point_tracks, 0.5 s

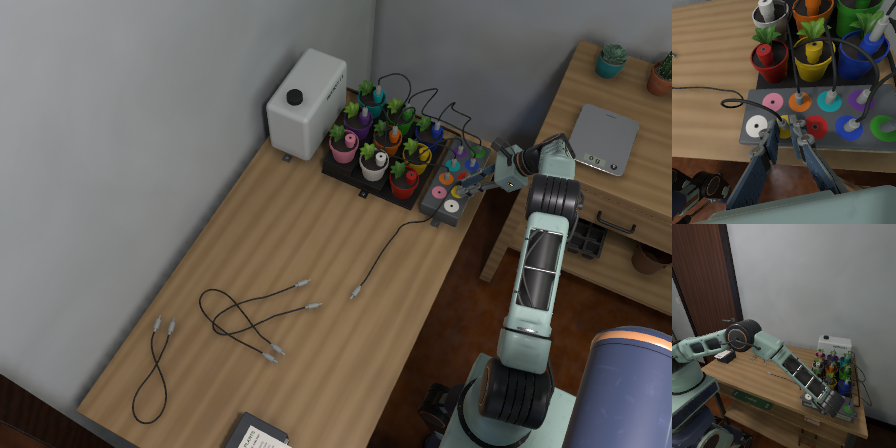R 346 -99 1709, -63 26 73, 20 -85 48, 18. Base. Camera 1511, 0 -50 -87
0: (500.6, 171.7, 1.621)
1: (463.1, 192.1, 1.700)
2: (464.7, 180.2, 1.719)
base: (0.000, 0.000, 0.000)

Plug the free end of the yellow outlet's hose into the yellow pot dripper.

0: (512.7, 161.5, 1.579)
1: (473.7, 184.9, 1.654)
2: (476.2, 172.2, 1.678)
